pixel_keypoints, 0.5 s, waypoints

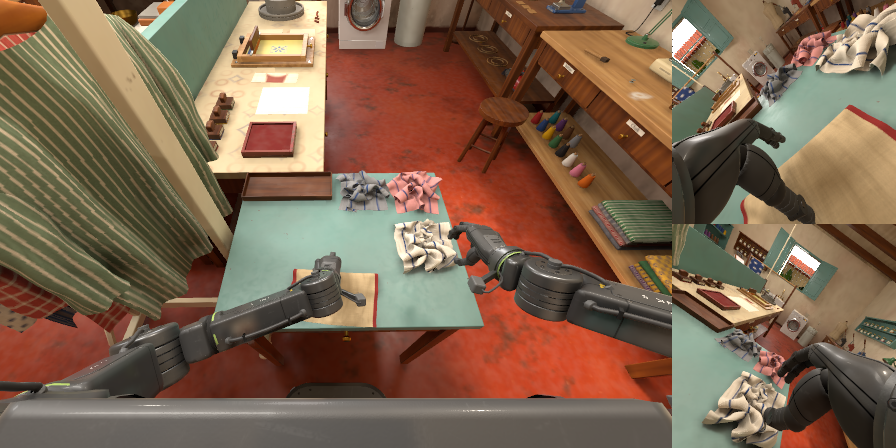R 261 52 573, -17 30 94, 0 -95 30, 40, tips 12 13 104, 20 65 105, 5 65 105, -8 34 56, -18 33 50. L -5 143 700, 0 52 85, -9 85 -52, 81, tips 12 8 104, 20 -87 105, 6 -86 105, -8 -34 55, -18 -33 50. Base. Head 0 54. Camera 1499, 0 -58 -81

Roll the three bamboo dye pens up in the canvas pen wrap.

R659513500620557498617512502t500500500i500500500m500500500l499500499 L497556519495610518499556516t500499500i500500500m500500500r500500499l499500499 B500500500 E501500
